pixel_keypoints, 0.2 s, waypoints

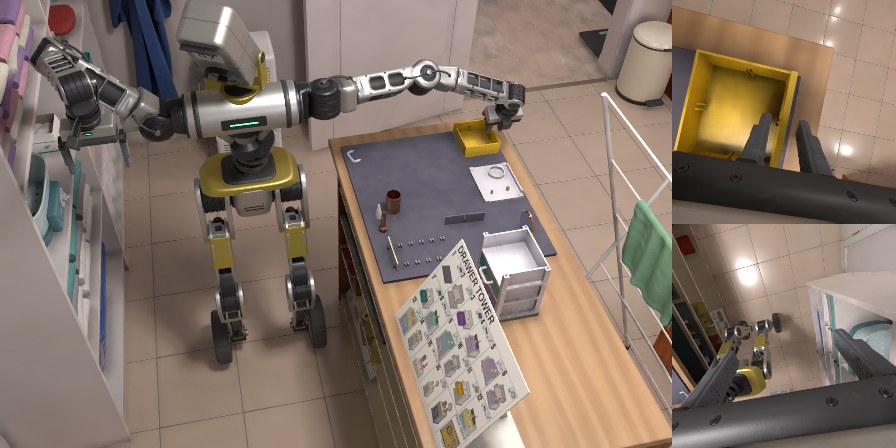R -528 -133 1628, 1 69 73, -98 15 -13, 110. L 503 -306 2315, -8 32 94, 98 -15 13, 30. Base. Camera 1547, -1 -69 -73

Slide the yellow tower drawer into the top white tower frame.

R251347500 L666334504662359503647362503 B500500500
